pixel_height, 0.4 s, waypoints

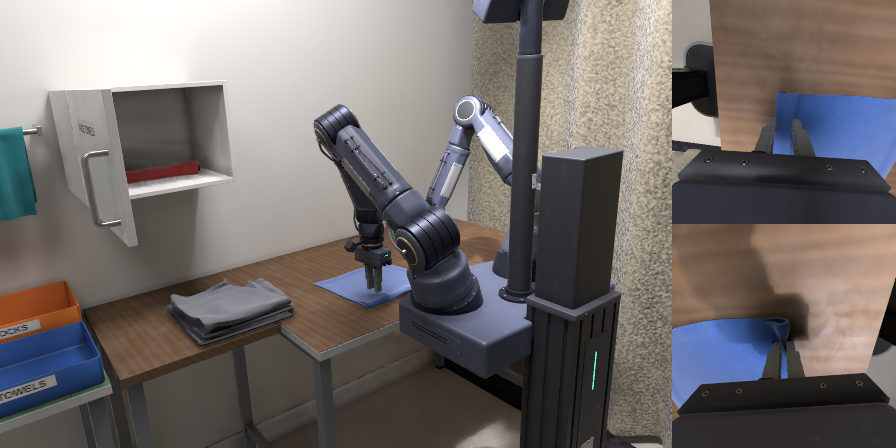R 251 647 1518, -6 100 7, 61 9 -79, 7. L 78 607 1395, 1 100 -2, -61 3 79, 23. Base. Camera 665, -2 28 96, 100 6 0

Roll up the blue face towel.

R425279017500500500497 L375285058506500504501 B500500500
